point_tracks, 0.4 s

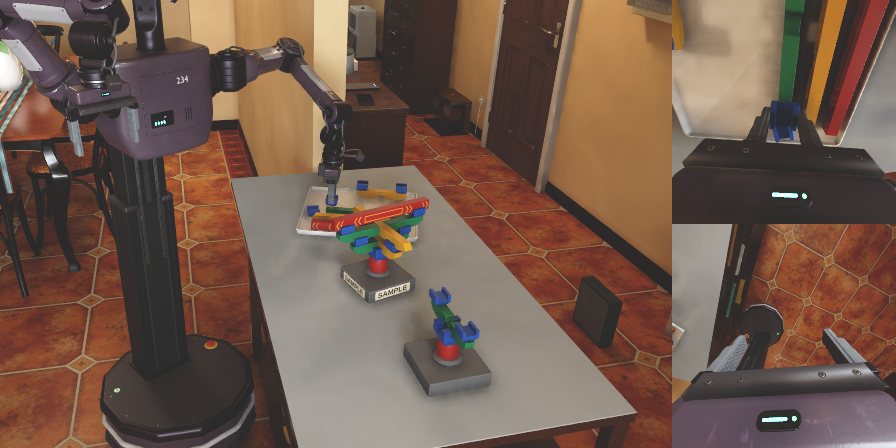R -466 -166 1336, -2 89 46, -73 30 -61, 110. L -13 -87 2125, -3 89 46, -10 45 -89, 37. Base. Camera 977, 2 -89 -46
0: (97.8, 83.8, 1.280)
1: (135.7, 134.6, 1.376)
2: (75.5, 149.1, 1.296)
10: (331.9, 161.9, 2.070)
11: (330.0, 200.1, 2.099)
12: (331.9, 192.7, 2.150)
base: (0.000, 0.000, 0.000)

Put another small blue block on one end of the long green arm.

0: (97.7, 83.9, 1.280)
1: (135.7, 134.7, 1.375)
2: (75.5, 149.2, 1.296)
10: (332.0, 162.5, 2.068)
11: (331.1, 198.2, 2.114)
12: (331.7, 195.6, 2.132)
